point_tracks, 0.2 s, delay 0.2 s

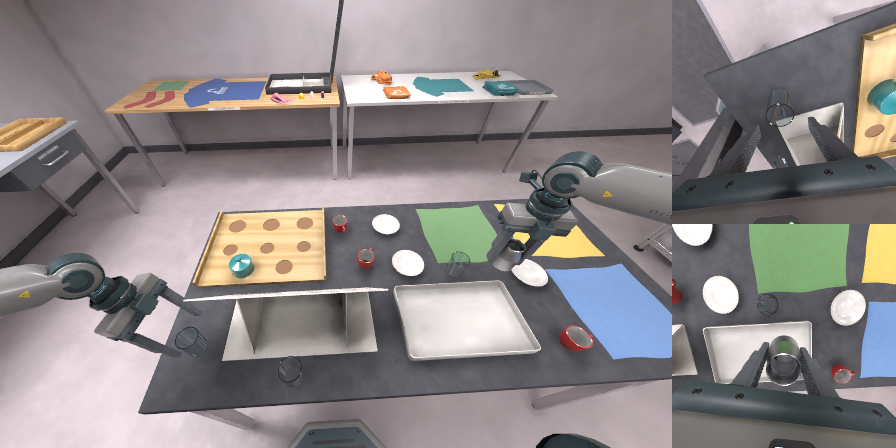R 442 88 646, 1 69 72, 99 10 -11, 55. L -374 266 611, 38 67 64, 12 -72 69, 89. Base. Camera 731, -1 -69 -72
0: (529.1, 225.0, 0.560)
1: (488.4, 254.9, 0.651)
2: (519.2, 258.3, 0.642)
10: (141.6, 308.7, 0.535)
11: (195.3, 309.6, 0.649)
12: (171.6, 354.3, 0.574)
base: (0.000, 0.000, 0.000)

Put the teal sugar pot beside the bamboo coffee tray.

0: (529.1, 224.9, 0.560)
1: (489.4, 254.9, 0.650)
2: (518.2, 258.1, 0.642)
10: (142.7, 311.8, 0.534)
11: (196.3, 312.3, 0.648)
12: (172.6, 357.4, 0.573)
